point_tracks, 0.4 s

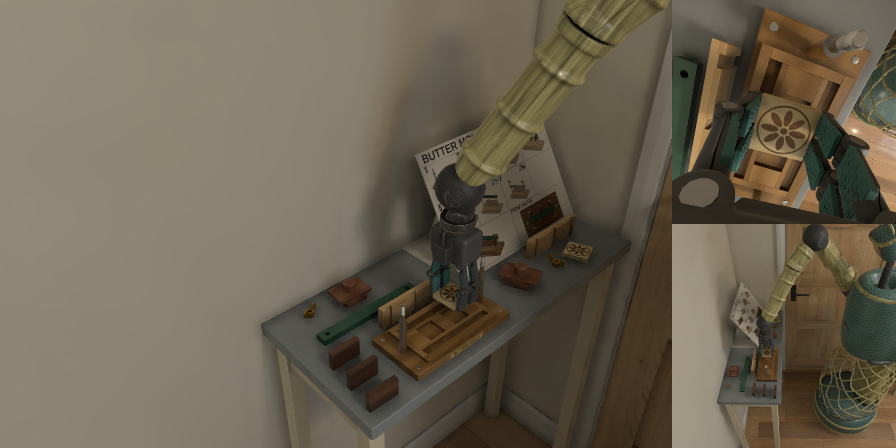R 228 130 1131, 6 84 54, 66 37 -65, 53. Camera 805, -6 -85 -53
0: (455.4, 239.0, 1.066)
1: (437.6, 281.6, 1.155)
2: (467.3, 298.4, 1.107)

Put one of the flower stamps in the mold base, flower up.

0: (457.0, 251.4, 1.073)
1: (441.6, 293.5, 1.160)
2: (466.2, 309.3, 1.116)
